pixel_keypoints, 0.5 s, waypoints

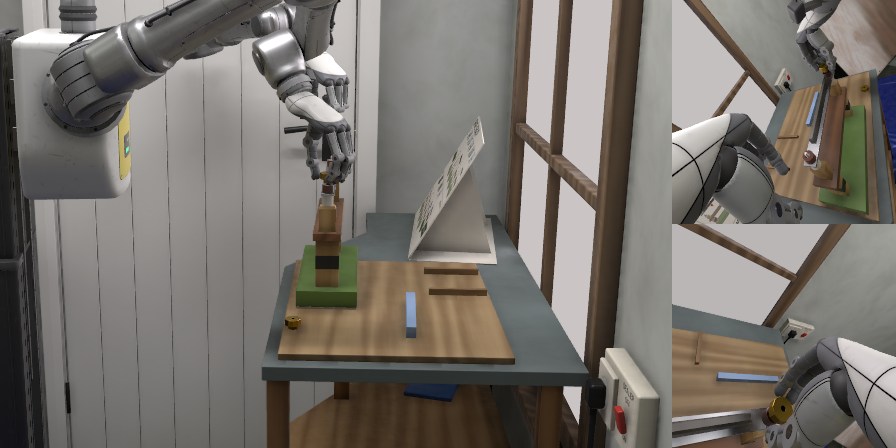R -15 -91 1792, -2 97 24, 79 16 -60, 33, tips 15 26 134, 24 75 135, 6 75 135, -11 76 132. L -26 -214 2082, -1 97 24, -62 -20 76, 20, tips 14 -26 134, 16 -76 135, 7 -47 80, -11 -43 71. Camera 609, 1 -97 -25

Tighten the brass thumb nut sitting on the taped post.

R492323499479423488502422511t501506500i500493500m500493500r500494499 L487260500480345501494348499t500499500i500500500m500500500r500500500
